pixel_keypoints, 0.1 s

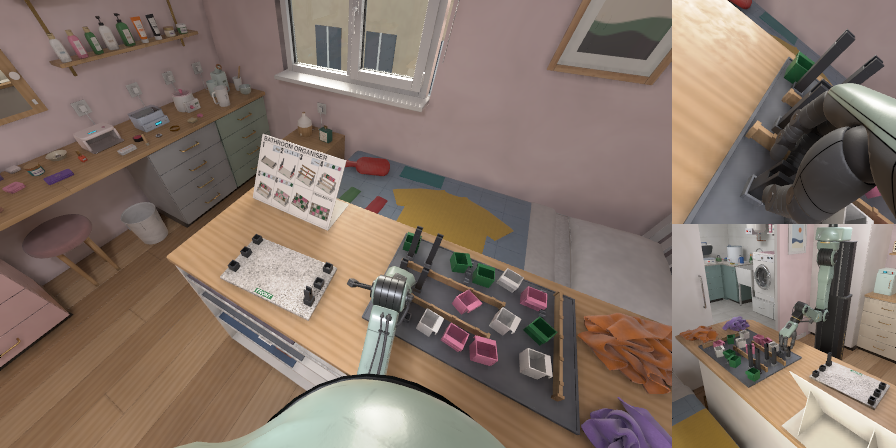R 165 226 830, 0 68 73, 52 -62 59, 26, tips 20 34 149, 31 79 149, 8 79 149, -13 48 79. Base. Camera 844, 0 -69 -73

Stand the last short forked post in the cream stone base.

R558576503548613507553599500t500504500i500497500m500496500r500501500
